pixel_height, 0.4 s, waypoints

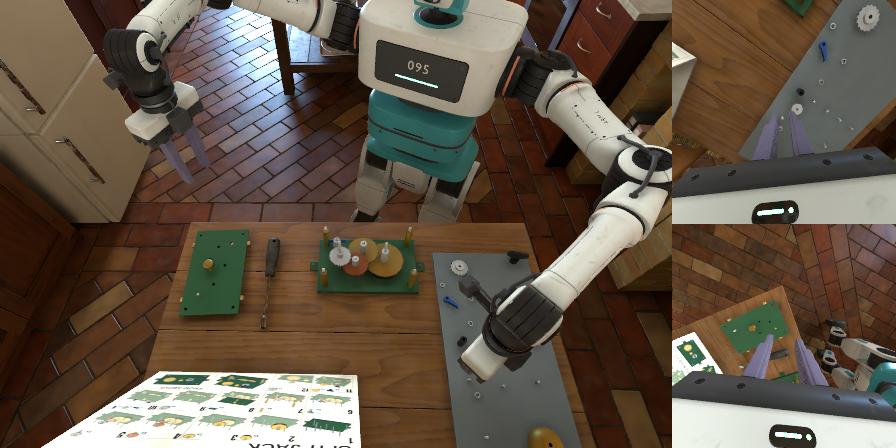R -316 563 527, 2 100 -1, 51 0 86, 40. L 236 726 169, 0 100 1, 75 -1 66, 19. Base. Camera 812, -3 83 56, 100 3 0

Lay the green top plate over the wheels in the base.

R195193207498533499500 L483389058499507500500 B500500500
